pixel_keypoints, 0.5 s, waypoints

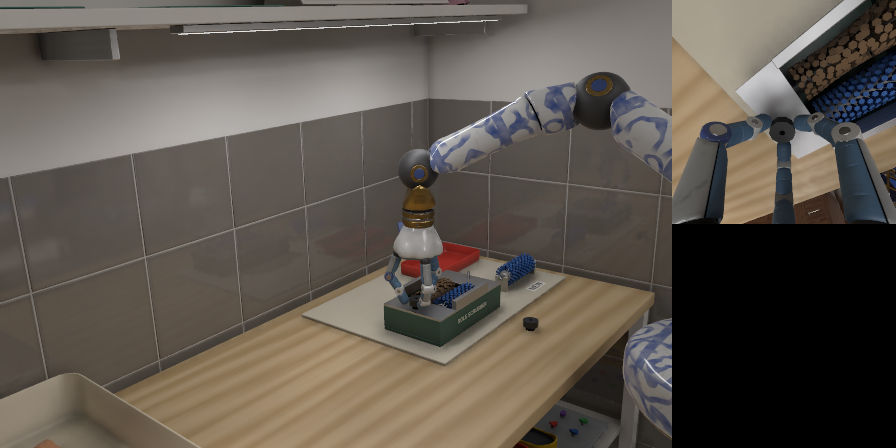R 157 142 1260, 3 96 29, 95 6 -30, 29, tips 0 -25 146, 19 10 145, -19 11 145. Base. Camera 586, -4 -96 -28

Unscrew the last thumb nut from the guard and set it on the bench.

R579521500575600517586618482t500495500i507505501m493504501 B500500500
